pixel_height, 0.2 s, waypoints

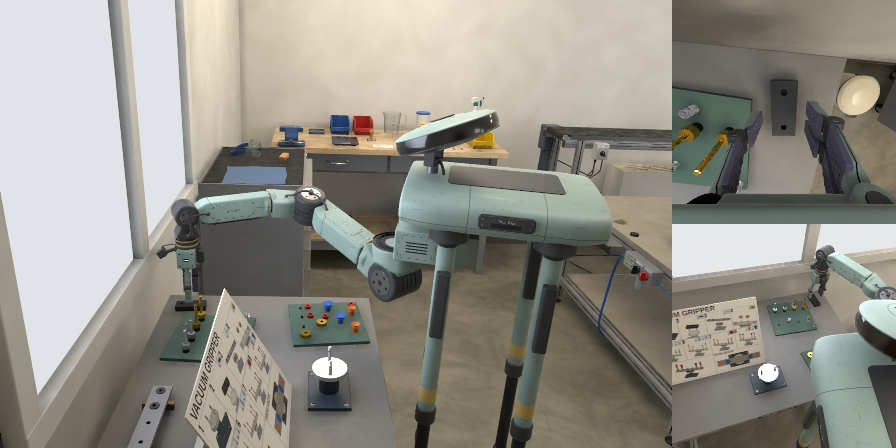R -400 804 1490, 0 100 0, -12 0 99, 55. Base. Camera 860, 1 36 93, 100 -4 0

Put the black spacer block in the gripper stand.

R189291053500500500500 B500500500
